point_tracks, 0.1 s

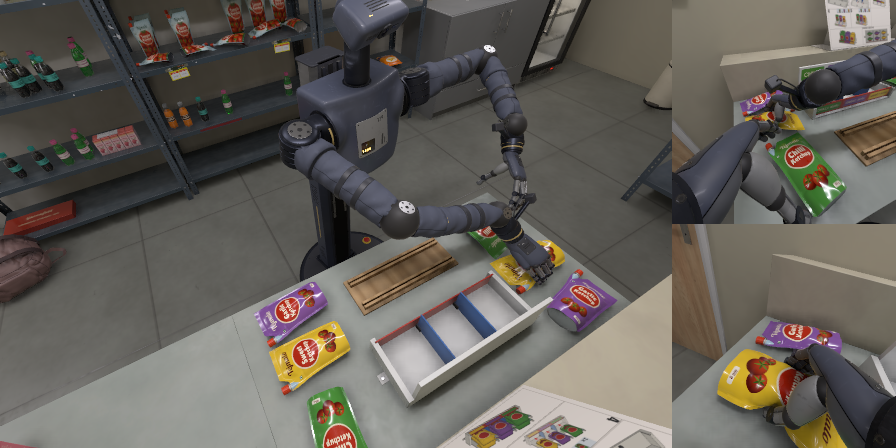R 591 114 953, 45 46 76, 50 58 -65, 55, tips 20 12 125, 21 83 125, 4 80 126, -13 93 122, -28 99 105. L 502 -93 1010, -45 77 46, -43 -63 64, 96, tips 16 19 119, 21 -113 120, 4 -114 121, -12 -114 117, -28 -111 97. Base. Camera 1658, -5 -66 -75
0: (533.9, 244.8, 0.861)
1: (522.0, 253.4, 0.977)
2: (544.6, 269.7, 0.929)
3: (0.020, 0.012, 0.125)
4: (0.021, 0.083, 0.125)
5: (0.004, 0.080, 0.126)
6: (-0.013, 0.093, 0.122)
7: (-0.028, 0.099, 0.105)
10: (520.8, 161.1, 0.955)
11: (480.4, 183.4, 1.047)
12: (508.0, 204.5, 0.973)
13: (0.016, 0.019, 0.119)
14: (0.021, -0.113, 0.120)
15: (0.004, -0.114, 0.121)
16: (-0.012, -0.114, 0.117)
17: (-0.028, -0.111, 0.097)
base: (0.000, 0.000, 0.000)

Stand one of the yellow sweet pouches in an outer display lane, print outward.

0: (534.2, 244.7, 0.860)
1: (524.3, 254.7, 0.971)
2: (542.4, 267.9, 0.933)
3: (0.020, 0.020, 0.125)
4: (0.021, 0.078, 0.125)
5: (0.004, 0.078, 0.125)
6: (-0.011, 0.082, 0.122)
7: (-0.028, 0.100, 0.105)
10: (524.4, 162.8, 0.942)
11: (483.3, 182.9, 1.042)
12: (507.3, 205.8, 0.966)
